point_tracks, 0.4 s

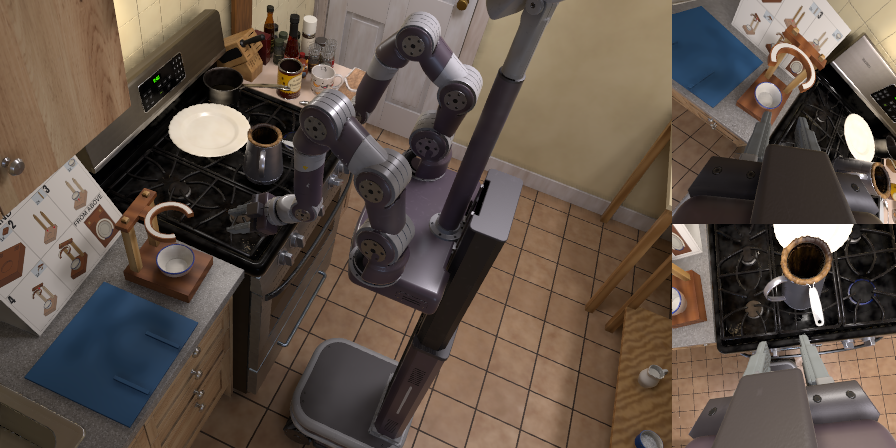R -70 -223 1714, -59 35 72, 36 -69 63, 43. L -256 -7 1482, -84 17 51, 1 -94 34, 36. Base. Camera 2355, 13 -64 -76
0: (335.4, 127.0, 1.627)
1: (306.7, 153.1, 1.694)
2: (315.1, 140.0, 1.734)
10: (271.0, 211.8, 1.421)
11: (234.3, 210.0, 1.491)
12: (232.6, 230.8, 1.472)
base: (0.000, 0.000, 0.000)

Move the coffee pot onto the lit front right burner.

0: (335.7, 126.9, 1.628)
1: (307.0, 152.9, 1.694)
2: (315.4, 139.8, 1.735)
10: (271.4, 211.5, 1.421)
11: (234.7, 209.7, 1.492)
12: (233.1, 230.5, 1.473)
base: (-0.049, -0.114, 0.004)
